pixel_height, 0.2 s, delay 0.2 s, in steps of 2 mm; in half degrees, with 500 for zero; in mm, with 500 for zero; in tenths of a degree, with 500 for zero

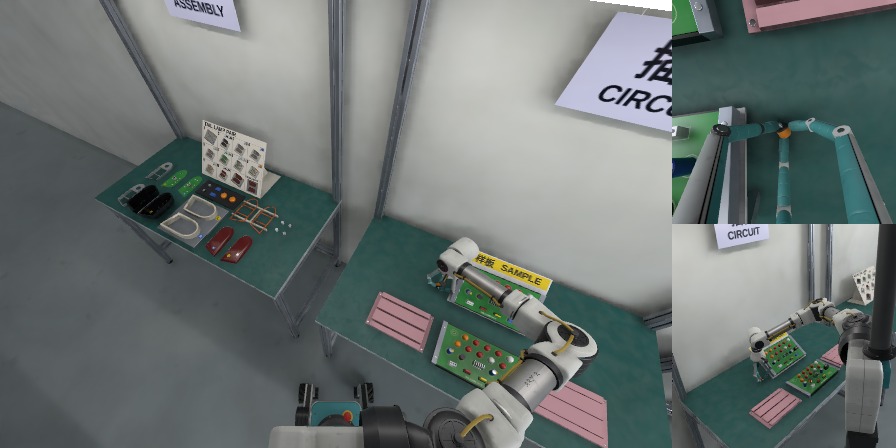R 432 1108 472, 0 100 0, -40 0 92, 16, tips 0 -14 198, 12 7 198, -12 7 199. Base. Camera 1880, 0 81 58, 100 1 0

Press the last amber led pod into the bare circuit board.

R438283394500472500486t500510497i488493495m513493495 B500500500
